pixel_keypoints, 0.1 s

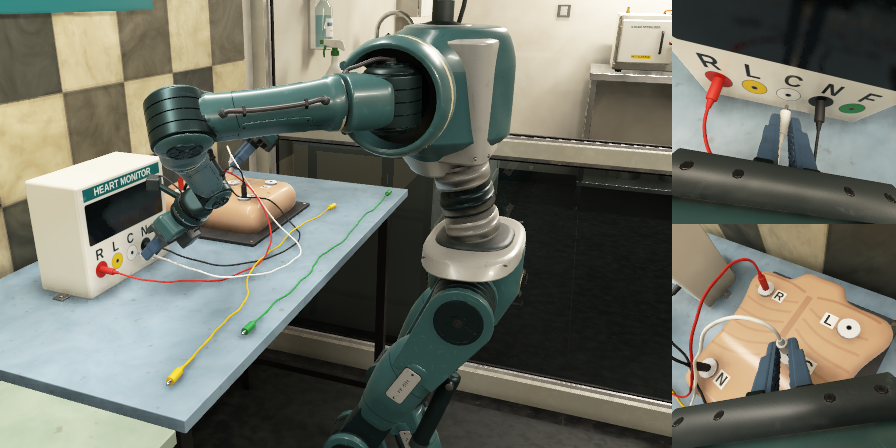R -258 -155 1585, -66 75 -4, -40 -30 87, 11. L -366 54 1233, -67 57 48, 36 -31 88, 11. Base. Camera 538, 1 -94 -35

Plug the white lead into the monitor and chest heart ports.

R430356500400410503398407497 L349487500318537496313542504 B500500500
